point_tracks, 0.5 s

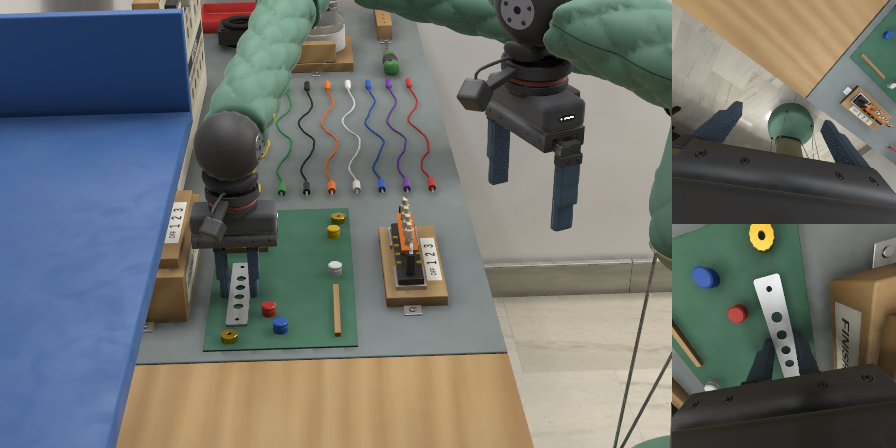R -130 85 1512, 3 88 47, -100 3 0, 28. L 202 -31 1172, 3 88 47, -41 -42 81, 110. Camera 790, -2 -88 -47
0: (232.2, 207.0, 1.455)
1: (256.1, 285.5, 1.512)
2: (220.7, 286.5, 1.512)
10: (534.3, 85.2, 1.116)
11: (495.2, 169.7, 1.225)
12: (563.6, 218.8, 1.119)

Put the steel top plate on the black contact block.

0: (252.3, 167.9, 1.438)
1: (272.8, 248.8, 1.495)
2: (243.0, 249.7, 1.495)
10: (534.3, 85.0, 1.116)
11: (495.3, 169.6, 1.225)
12: (563.6, 218.5, 1.119)
